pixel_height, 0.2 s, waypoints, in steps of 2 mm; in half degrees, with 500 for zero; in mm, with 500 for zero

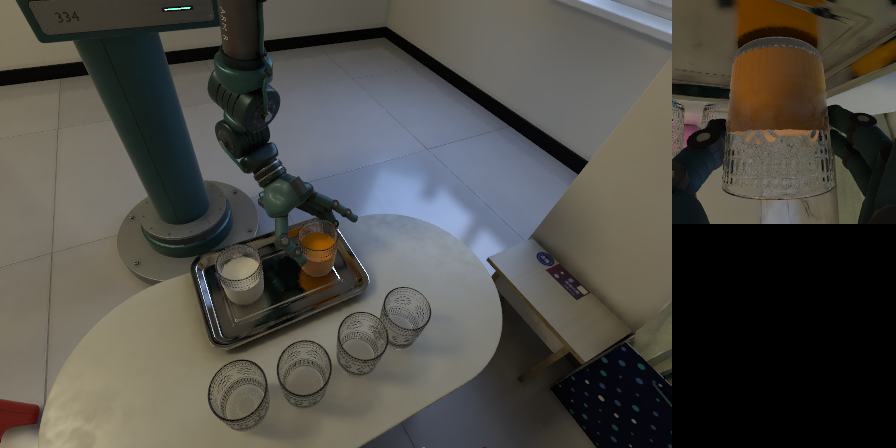R -4 527 415, 58 67 -47, 63 0 78, 68, tips 0 -49 144, 35 84 143, 12 37 147, -12 37 147, -35 84 143. Camera 990, 5 75 66, 100 -7 0

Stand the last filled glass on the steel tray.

R315242230500500500485t500508500i500500500m500494499r500494499l500500500
